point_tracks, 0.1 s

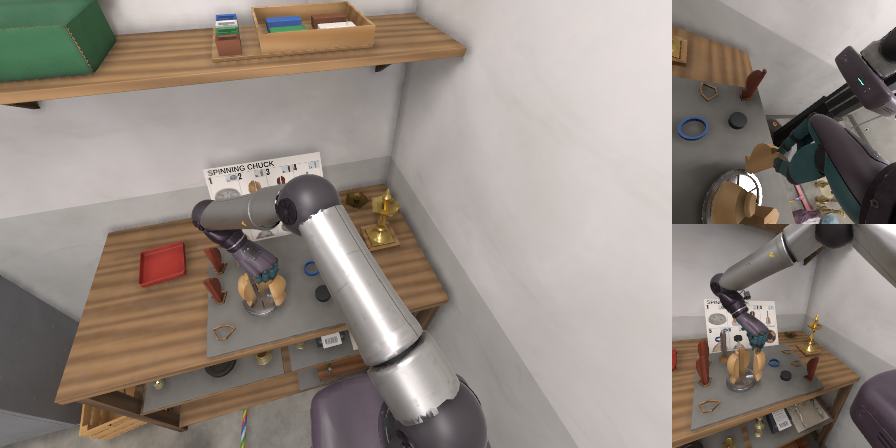R -188 144 820, 3 66 75, 89 32 -32, 0, tips 15 35 124, 16 55 126, 6 45 63, -10 42 56, -22 42 51. Camera 912, 0 -66 -75
0: (258.8, 248.4, 0.731)
1: (265.5, 272.6, 0.823)
2: (271.3, 275.2, 0.817)
3: (0.015, 0.035, 0.124)
4: (0.016, 0.055, 0.126)
5: (0.006, 0.045, 0.063)
6: (-0.010, 0.042, 0.056)
7: (-0.022, 0.042, 0.051)

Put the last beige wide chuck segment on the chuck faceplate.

0: (251.3, 251.9, 0.728)
1: (259.1, 275.7, 0.821)
2: (264.3, 279.0, 0.813)
3: (0.016, 0.048, 0.120)
4: (0.018, 0.043, 0.122)
